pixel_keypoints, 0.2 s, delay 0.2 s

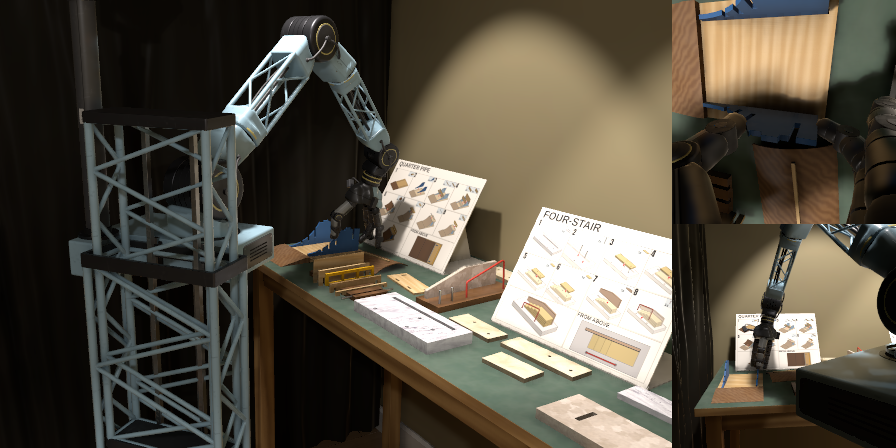R 43 34 2275, -34 90 29, 83 14 54, 76, tips 0 -54 176, 30 102 174, 0 46 177, -30 95 176. Camera 1505, 1 -97 -25

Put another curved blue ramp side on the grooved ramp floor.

R527463503502512503523518499t500511499i500506495m500487499r500500500
